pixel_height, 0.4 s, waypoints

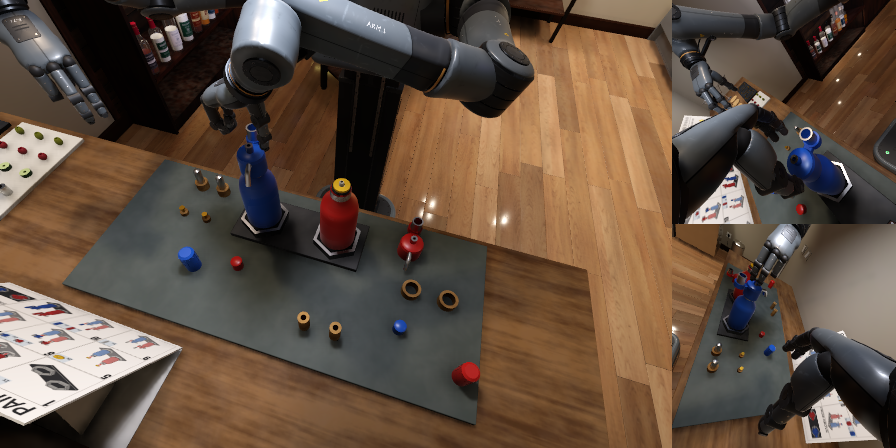R -447 397 528, -1 100 -1, 68 0 -73, 96, tips 16 -12 122, 29 106 123, 6 105 124, -13 41 66. L -144 410 462, 3 100 0, 83 -2 -56, 68, tips 16 -4 123, 27 -89 124, 6 -89 125, -13 -41 66. Base. Camera 704, 3 83 55, 100 -4 0

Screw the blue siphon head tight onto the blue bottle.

R126104307500499500476t500516502i499487501m500487501r500500500 L292144300499478500501t500500500i500500500m500500500r500500500 B500500500
